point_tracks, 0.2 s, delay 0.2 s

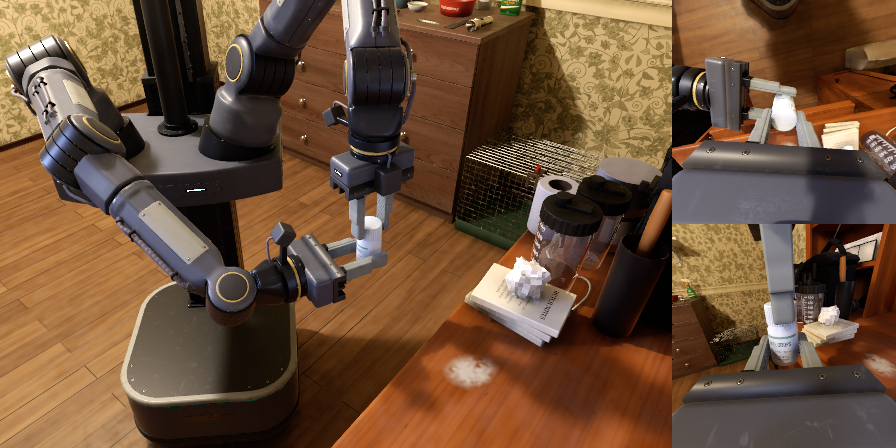R 54 42 792, 89 -26 38, 46 51 -73, 39. L 51 2 760, 1 82 58, 84 -32 44, 34. Camera 591, 0 -82 -58
0: (298.7, 273.5, 0.747)
1: (360.4, 240.0, 0.813)
2: (379.9, 261.1, 0.770)
10: (372.4, 151.5, 0.690)
11: (384.1, 218.5, 0.771)
12: (354.3, 230.2, 0.748)

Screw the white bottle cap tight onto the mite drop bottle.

0: (299.1, 273.9, 0.746)
1: (355.4, 234.9, 0.824)
2: (385.4, 266.3, 0.760)
10: (374.0, 151.7, 0.692)
11: (382.8, 219.7, 0.771)
12: (358.4, 229.2, 0.751)
